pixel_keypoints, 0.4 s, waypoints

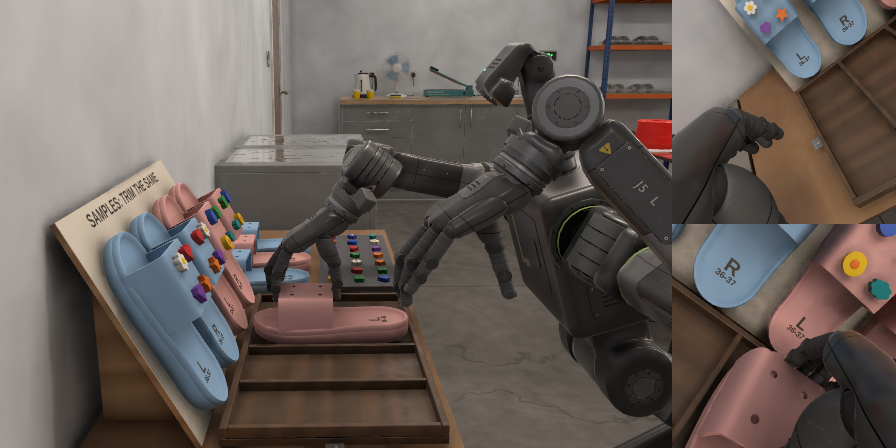R -47 109 1055, 0 97 24, -100 1 -3, 78, tips 15 1 125, 21 94 126, 4 94 125, -12 95 121, -27 91 109. L 135 73 739, 0 97 24, 100 -1 2, 96, tips 15 12 123, 21 -106 124, 4 -106 125, -13 -107 122, -28 -104 102. Base. Camera 432, 0 -97 -24

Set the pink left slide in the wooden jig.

R469500502498608502441608503t500500500i500500500r500501500 L623439500669595500567596499 B500500500
